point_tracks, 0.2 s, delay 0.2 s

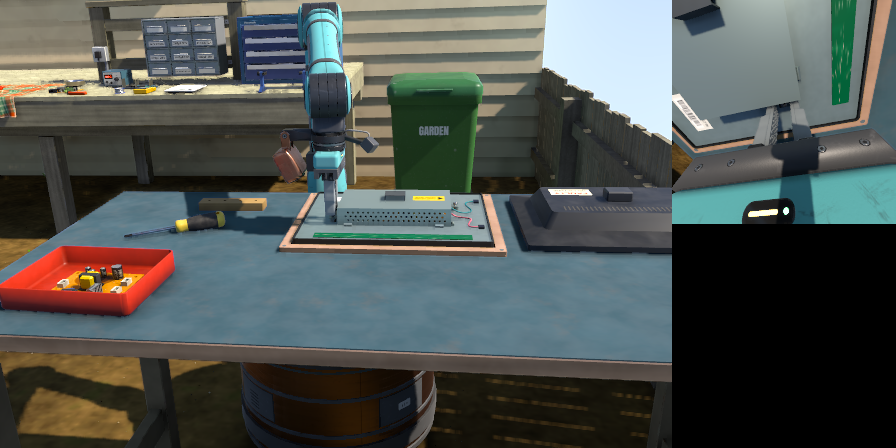R -9 -35 1292, 3 94 34, -14 34 -93, 18. Base. Camera 1296, -4 -94 -33
0: (328.5, 147.7, 1.251)
1: (331.9, 202.9, 1.310)
2: (329.1, 208.9, 1.274)
base: (0.000, 0.000, 0.000)

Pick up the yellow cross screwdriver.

0: (314.6, 122.4, 1.240)
1: (311.6, 176.4, 1.317)
2: (307.5, 187.0, 1.244)
